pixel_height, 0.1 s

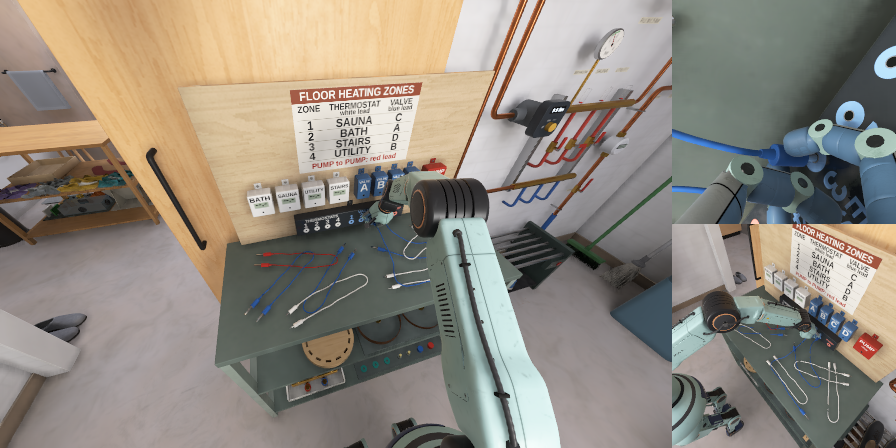R 163 635 721, -13 90 42, -25 -44 86, 20, tips 0 28 100, 14 1 133, -12 2 133. Base. Camera 685, 0 66 75, 100 0 0

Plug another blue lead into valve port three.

R372222048500500500485t500500501i491503497m508501497 B500500500
